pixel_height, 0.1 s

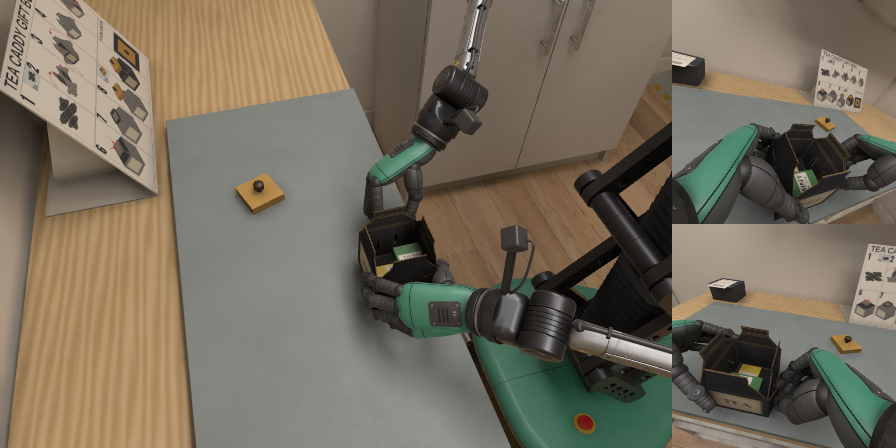R 80 680 551, 6 86 -50, -99 0 -11, 7, tips 13 36 124, 21 59 126, 4 58 125, -12 58 122, -27 61 110. L 84 668 456, -20 57 80, 97 0 24, 93, tips 15 10 124, 21 -99 125, 4 -97 125, -12 -98 122, -28 -93 108. Base. Camera 742, -1 77 63, 100 2 0

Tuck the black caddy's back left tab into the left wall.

R392228061501505500501t504498501i500499500m500499500l500500500 L404274069500500499485t498483503i499509501m499509500r500502500l500500500 B500500500
